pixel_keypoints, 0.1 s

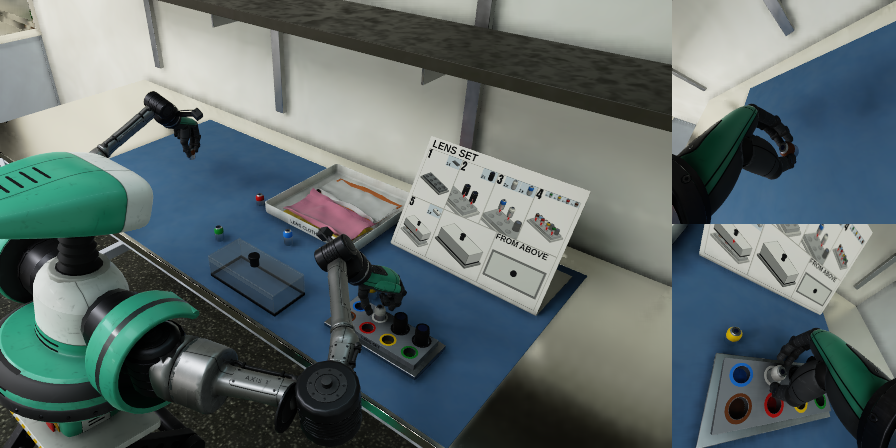R 96 179 1259, 4 82 58, 92 -26 31, 34, tips 15 22 124, 24 71 126, 6 71 126, -10 41 66, -22 40 59. L -441 -225 1760, 1 81 59, -23 58 -78, 16, tips 15 -30 124, 23 -60 125, 5 -62 126, -10 -43 56, -22 -42 51. Base. Camera 906, 0 -83 -55

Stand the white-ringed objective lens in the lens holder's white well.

R543552495532621497552611495t500500500i500499500m500500500r500499500l500500500 L349335500354391503357387497t501489497i499506498m500505498r500500500l501501501 B500500500
